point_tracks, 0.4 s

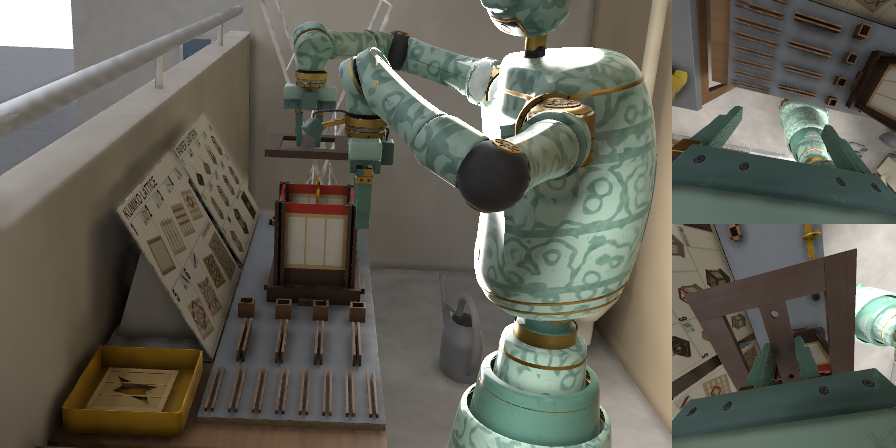R -60 -181 1778, -5 95 31, 100 5 1, 29. L 40 -23 1292, -4 95 31, -1 -31 95, 110. Base. Camera 1415, 4 -95 -31
0: (309.6, 85.2, 1.741)
1: (296.2, 139.6, 1.778)
2: (318.7, 140.7, 1.778)
10: (364.0, 134.3, 1.256)
11: (358.6, 197.1, 1.354)
12: (361.7, 221.0, 1.231)
base: (0.000, 0.000, 0.000)

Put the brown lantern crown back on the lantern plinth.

0: (319.8, 92.9, 1.651)
1: (307.8, 150.2, 1.688)
2: (326.7, 151.1, 1.688)
10: (364.0, 134.3, 1.255)
11: (358.6, 197.1, 1.354)
12: (361.7, 221.0, 1.231)
